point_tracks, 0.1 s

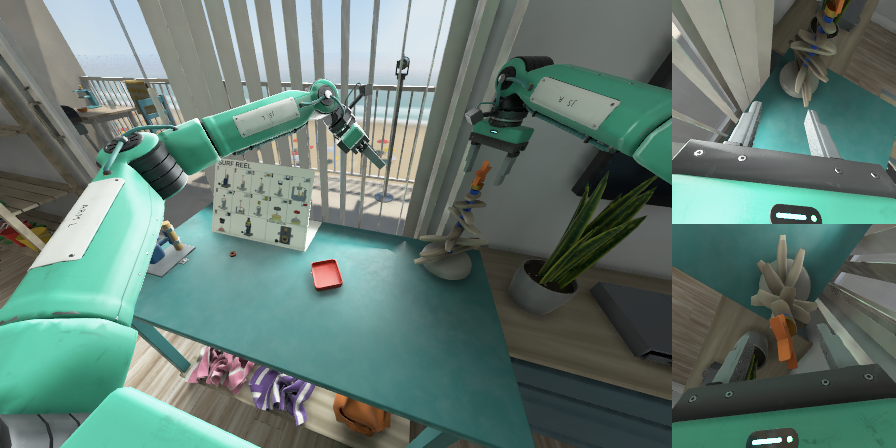R 381 -131 580, 1 79 61, -43 -54 72, 76. L 112 -177 613, 72 51 47, 9 61 -79, 52. Base. Head 17 36. Camera 599, -1 -79 -61
0: (502.6, 123.1, 0.507)
1: (499.9, 180.0, 0.546)
2: (466.1, 165.7, 0.615)
10: (345.5, 126.8, 0.556)
11: (379.2, 163.5, 0.584)
12: (373.0, 153.5, 0.641)
base: (0.000, 0.000, 0.000)
head: (0.299, 0.635)

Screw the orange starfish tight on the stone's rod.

0: (502.9, 122.5, 0.507)
1: (499.9, 179.4, 0.546)
2: (466.3, 165.0, 0.615)
10: (346.0, 126.6, 0.554)
11: (379.7, 163.4, 0.582)
12: (373.4, 153.4, 0.640)
